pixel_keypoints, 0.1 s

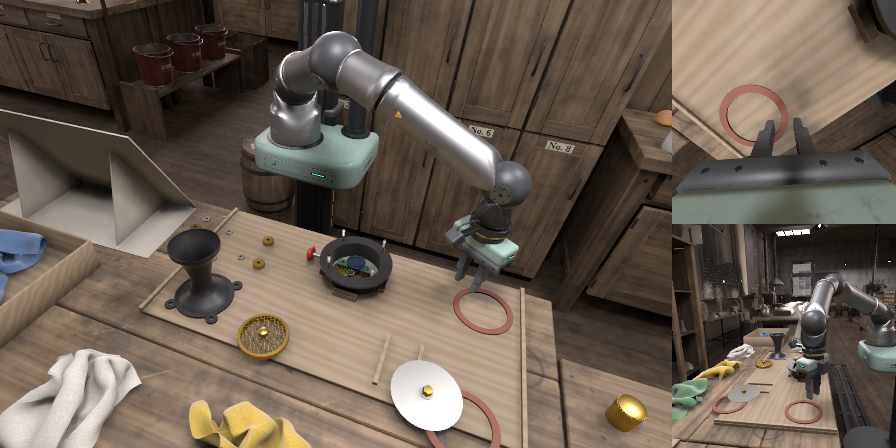R 260 111 785, -6 78 62, -58 -53 61, 27. Camera 610, 6 -78 -62

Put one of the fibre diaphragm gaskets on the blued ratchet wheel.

R647516504
